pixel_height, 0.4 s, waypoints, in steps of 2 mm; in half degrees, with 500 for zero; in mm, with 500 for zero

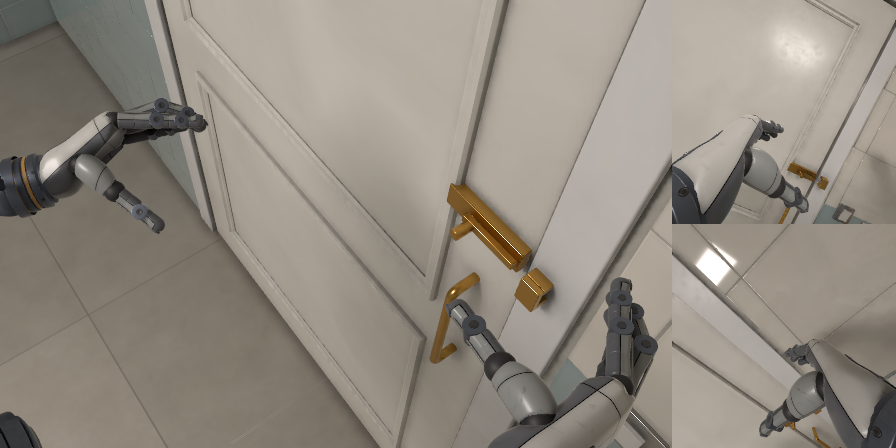R 150 487 249, -9 15 98, 99 -4 9, 96, tips 15 -12 123, 21 106 124, 4 106 125, -13 107 122, -28 104 102. L -172 640 488, 94 21 -27, -33 42 -84, 96, tips 15 12 123, 21 -106 124, 4 -106 125, -13 -107 122, -28 -104 102. Camera 2095, 0 84 55, 100 0 0

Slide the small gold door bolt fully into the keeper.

L188171725503497499484t500489501i500513501m500512500r500512500l500509505
